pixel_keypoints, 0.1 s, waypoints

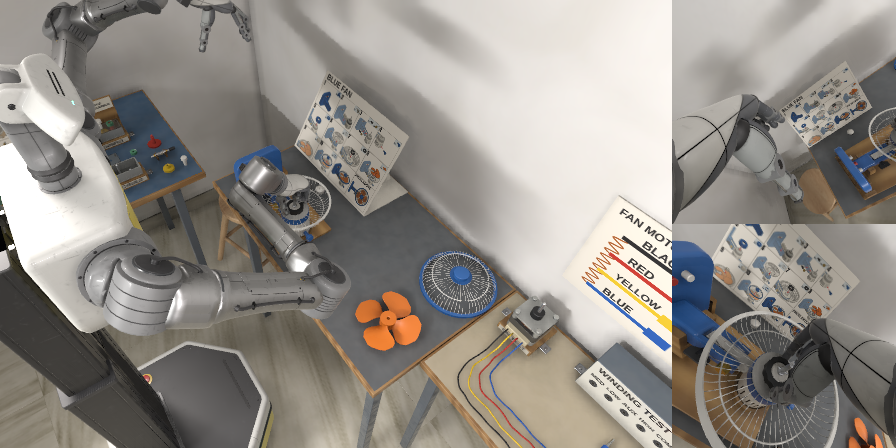R -121 -56 1369, -1 64 77, 76 -50 43, 31, tips 13 18 134, 17 83 135, 7 49 68, -11 47 60. L -291 -477 1219, -1 64 77, -83 43 -37, 104, tips 9 10 133, 25 -112 135, 7 -113 135, -11 -113 131. Base. Camera 1959, 1 -63 -77

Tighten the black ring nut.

R456427500458482493459459506t499496500i500505500m500500500r500500500 L381159500367238500410218500 B500500500
